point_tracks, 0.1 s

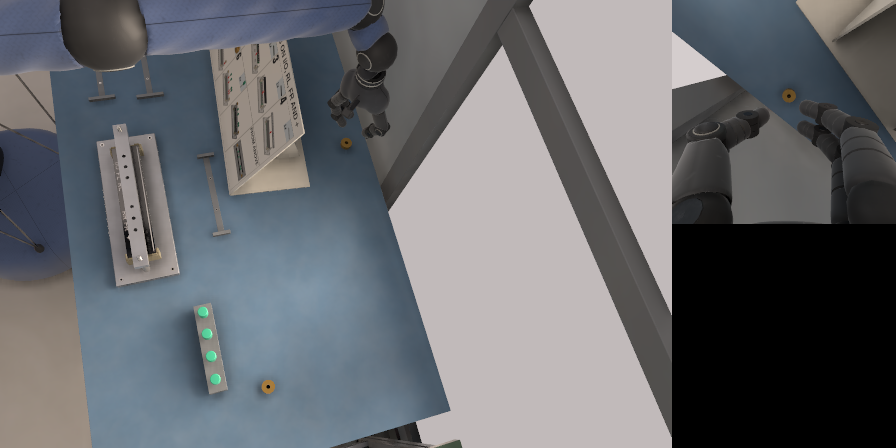R 48 -234 1220, -11 34 94, -80 -59 12, 38, tips 0 -31 176, 15 29 178, -15 30 178. Base. Camera 2002, 16 -34 -93
0: (363.7, 93.5, 1.107)
1: (365.5, 129.7, 1.216)
2: (345.8, 115.7, 1.223)
3: (0.000, -0.031, 0.176)
4: (0.015, 0.029, 0.178)
5: (-0.015, 0.030, 0.178)
base: (0.000, 0.000, 0.000)

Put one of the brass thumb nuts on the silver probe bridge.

0: (364.4, 99.0, 1.132)
1: (363.7, 134.5, 1.240)
2: (344.5, 120.5, 1.246)
3: (0.000, -0.030, 0.176)
5: (-0.015, 0.029, 0.178)
